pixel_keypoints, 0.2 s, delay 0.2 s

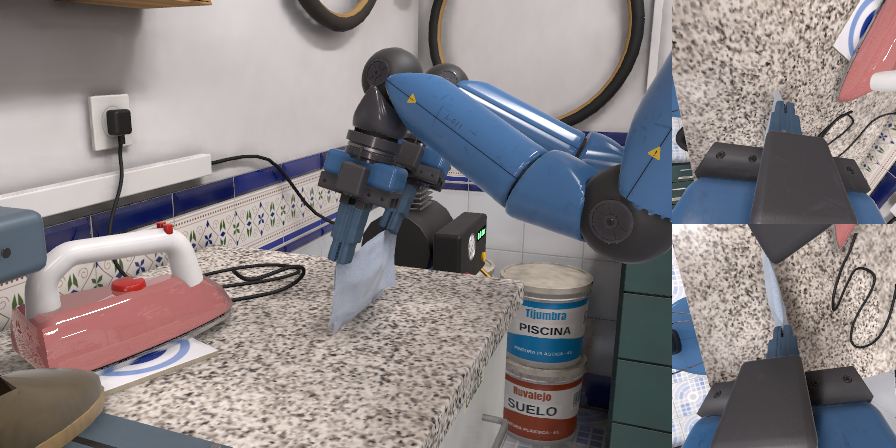R 80 -1 1004, -38 92 -13, -88 -31 36, 2. L 7 36 861, -28 95 15, -88 -31 36, 2. Camera 1208, -1 -97 -23

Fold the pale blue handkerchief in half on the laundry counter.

R588382548565489551554483549 L544399556511523556522529558
